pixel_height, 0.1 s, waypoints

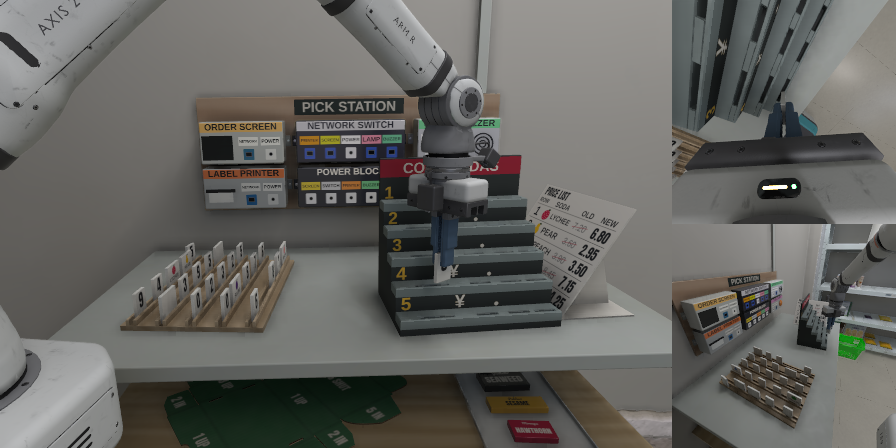R 158 214 643, -1 100 -1, 60 0 -80, 4. Camera 337, 0 24 97, 100 1 0

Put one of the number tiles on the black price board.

R495261115501525499496
